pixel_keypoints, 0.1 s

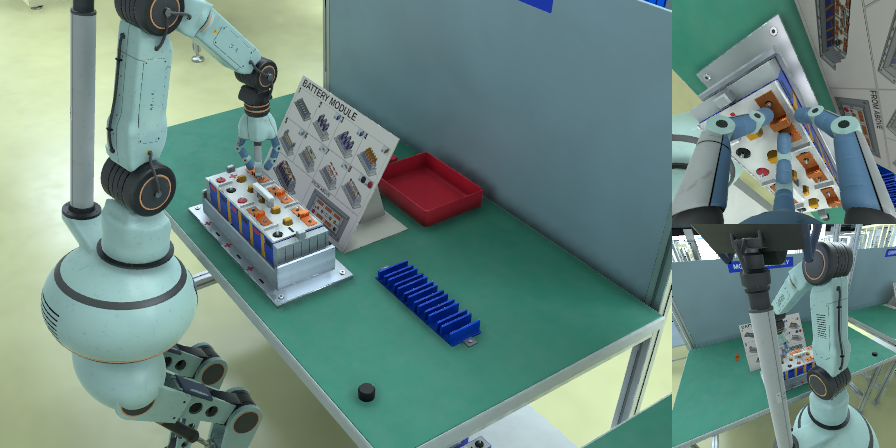R -188 -138 2010, -3 82 57, 90 27 -35, 29, tips 0 -23 147, 20 11 146, -19 11 146. Base. Camera 1153, 0 -83 -56

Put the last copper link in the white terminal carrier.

R421341496416404496430410497t500505498i495497498m505497498
